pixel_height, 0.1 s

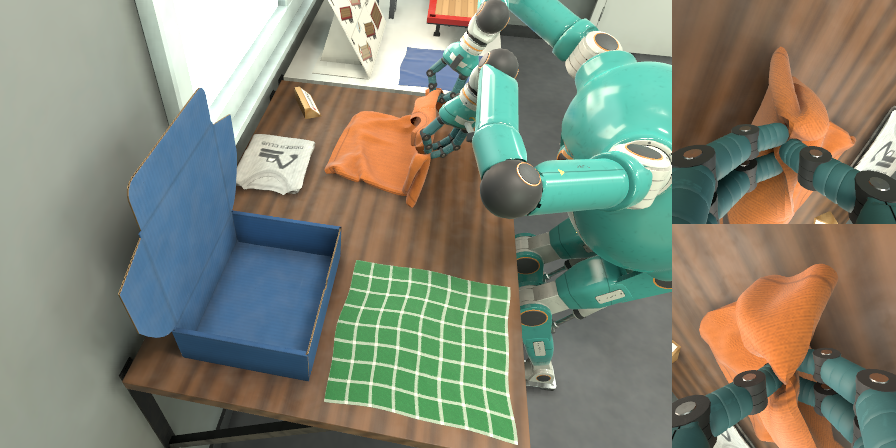R 268 693 1143, -40 91 8, 74 38 -55, 0, tips 0 -7 143, 12 8 145, -12 8 144. L 222 688 901, -41 91 9, -90 -38 -23, 0, tips 0 6 142, 12 -5 144, -12 -6 144. Base. Camera 825, 1 72 70, 100 -1 0

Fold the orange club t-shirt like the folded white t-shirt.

R439098119498500494500t500525484i500479489m500480489 L435154125499500494500t500476484i500518490m500520489 B500500500
